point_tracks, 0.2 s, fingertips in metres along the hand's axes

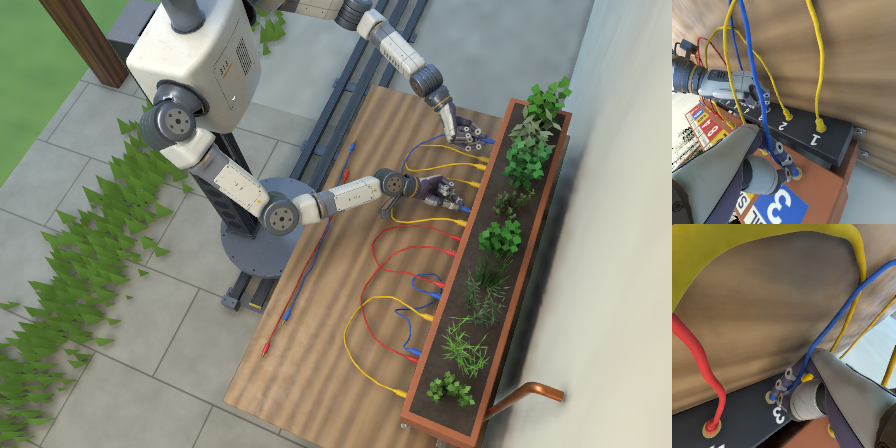R 345 -50 1517, 87 46 -16, 35 -37 86, 0, tips 13 43 123, 23 46 124, 7 59 127, -10 43 56, -22 42 51. L 409 -243 1490, 95 29 -7, 27 -94 -19, 0, tips 14 -43 124, 24 -46 124, 9 -60 128, -10 -43 56, -22 -42 51. Base. Camera 1422, -10 -42 -90
0: (418.3, 186.4, 1.536)
1: (455.4, 206.7, 1.508)
2: (456.5, 204.3, 1.526)
3 thumb: (0.013, 0.043, 0.123)
4 index: (0.023, 0.046, 0.124)
5 middle: (0.007, 0.059, 0.127)
6 ring: (-0.010, 0.043, 0.056)
7 little: (-0.022, 0.042, 0.051)
10: (439.4, 124.6, 1.498)
11: (482.0, 132.9, 1.488)
12: (479.7, 139.9, 1.491)
13 thumb: (0.014, -0.043, 0.124)
14 index: (0.024, -0.046, 0.124)
15 middle: (0.009, -0.060, 0.128)
16 ring: (-0.010, -0.043, 0.056)
17 little: (-0.022, -0.042, 0.051)
base: (0.000, 0.000, 0.000)

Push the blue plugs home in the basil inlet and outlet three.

0: (420.4, 188.2, 1.535)
1: (457.4, 208.8, 1.507)
2: (458.6, 206.4, 1.524)
3 thumb: (0.018, 0.062, 0.115)
4 index: (0.020, 0.038, 0.120)
5 middle: (0.006, 0.044, 0.119)
7 little: (-0.021, 0.041, 0.051)
10: (442.0, 125.2, 1.499)
11: (484.7, 133.2, 1.490)
12: (482.3, 140.2, 1.494)
13 thumb: (0.017, -0.064, 0.115)
14 index: (0.021, -0.041, 0.121)
15 middle: (0.006, -0.042, 0.119)
16 ring: (-0.011, -0.043, 0.056)
17 little: (-0.021, -0.042, 0.051)
